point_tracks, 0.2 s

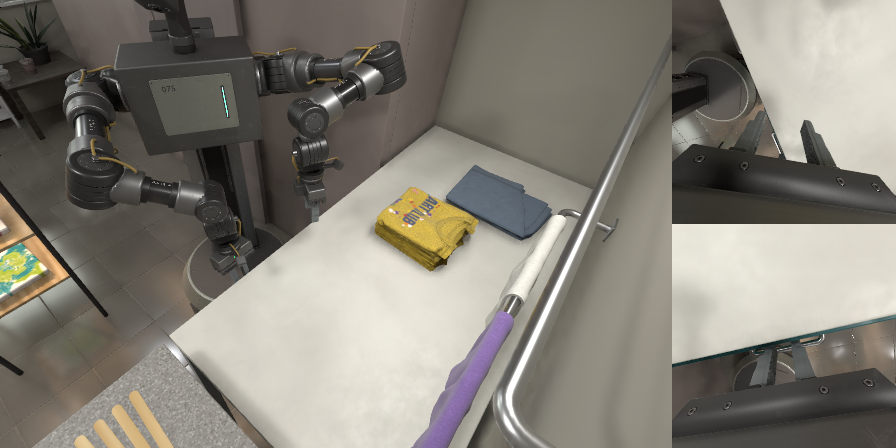R -275 160 1043, 12 78 61, -65 53 -55, 21. L -69 -37 1018, -4 70 72, 33 69 -65, 49. Base. Camera 1649, 4 -70 -72
0: (228.9, 247.4, 0.969)
1: (246.6, 273.4, 1.054)
2: (235.6, 282.0, 1.031)
10: (310.2, 176.9, 0.932)
11: (314.3, 218.2, 0.995)
12: (307.3, 202.1, 1.040)
base: (0.000, 0.000, 0.000)

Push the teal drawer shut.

0: (229.6, 248.2, 0.967)
1: (247.3, 274.3, 1.052)
2: (236.3, 282.9, 1.030)
10: (310.2, 177.0, 0.931)
11: (314.4, 218.3, 0.995)
12: (307.3, 202.2, 1.040)
